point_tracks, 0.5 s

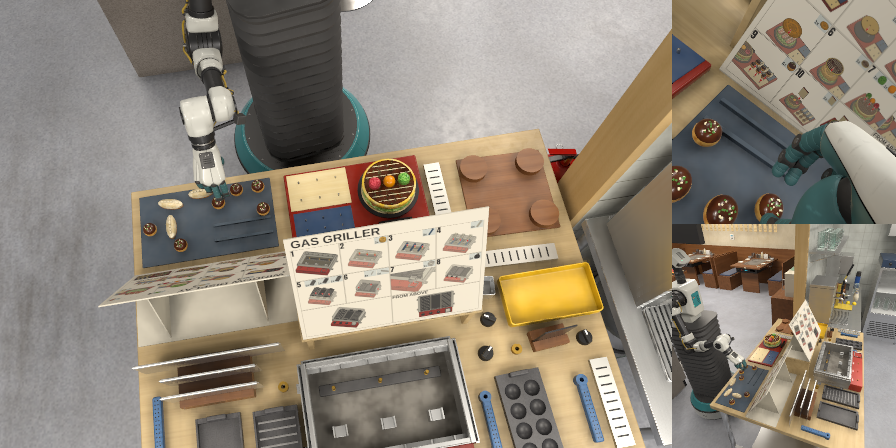R -302 -103 1601, 3 38 93, 17 91 -37, 34, tips 15 23 124, 24 71 125, 6 71 125, -10 40 66, -21 39 60. Base. Camera 1538, -2 -37 -93
0: (211.8, 163.1, 1.490)
1: (220.5, 175.4, 1.611)
2: (222.5, 193.2, 1.591)
3: (0.015, 0.023, 0.124)
4: (0.024, 0.071, 0.125)
5: (0.006, 0.071, 0.125)
6: (-0.010, 0.040, 0.066)
7: (-0.021, 0.039, 0.060)
base: (0.000, 0.000, 0.000)

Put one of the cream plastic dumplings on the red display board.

0: (180.4, 159.8, 1.523)
1: (191.2, 171.9, 1.644)
2: (192.9, 189.4, 1.624)
3: (0.015, 0.022, 0.124)
6: (-0.010, 0.040, 0.067)
7: (-0.020, 0.039, 0.060)
